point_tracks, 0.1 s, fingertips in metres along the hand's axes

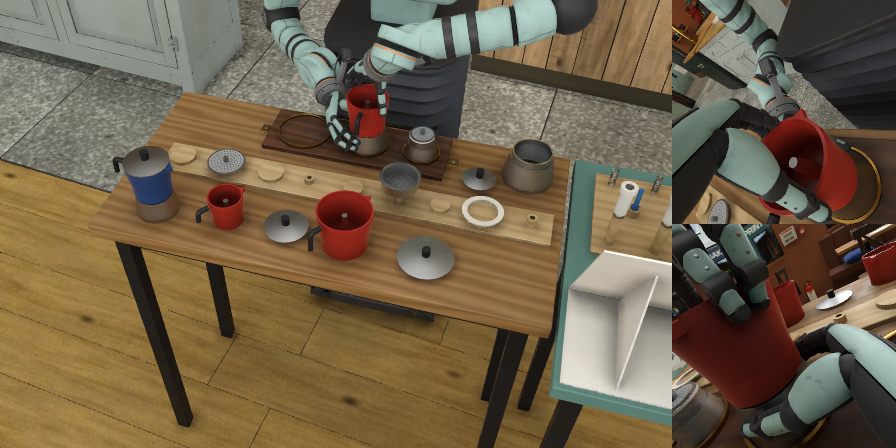R 59 -188 1484, 82 55 -15, -53 62 -58, 69, tips 15 -1 105, 17 78 106, 3 82 105. L 63 -244 1423, 0 69 73, 54 61 -58, 79, tips 15 7 104, 17 -85 105, 2 -82 105. Base. Camera 1788, -1 -69 -73
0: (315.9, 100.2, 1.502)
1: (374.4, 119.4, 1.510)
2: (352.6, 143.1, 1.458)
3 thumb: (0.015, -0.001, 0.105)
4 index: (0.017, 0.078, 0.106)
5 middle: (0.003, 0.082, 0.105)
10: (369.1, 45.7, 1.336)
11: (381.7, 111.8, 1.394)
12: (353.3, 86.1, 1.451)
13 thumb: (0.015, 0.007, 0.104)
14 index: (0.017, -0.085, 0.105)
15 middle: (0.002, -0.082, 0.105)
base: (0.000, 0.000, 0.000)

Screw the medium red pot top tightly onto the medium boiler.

0: (316.0, 101.2, 1.502)
1: (373.2, 121.4, 1.507)
2: (355.6, 141.5, 1.464)
3 thumb: (0.012, 0.022, 0.104)
4 index: (0.018, 0.062, 0.106)
5 middle: (0.003, 0.072, 0.105)
10: (368.5, 46.3, 1.337)
11: (378.5, 110.3, 1.400)
12: (355.5, 88.2, 1.449)
13 thumb: (0.006, -0.020, 0.106)
14 index: (0.018, -0.070, 0.108)
15 middle: (0.005, -0.070, 0.105)
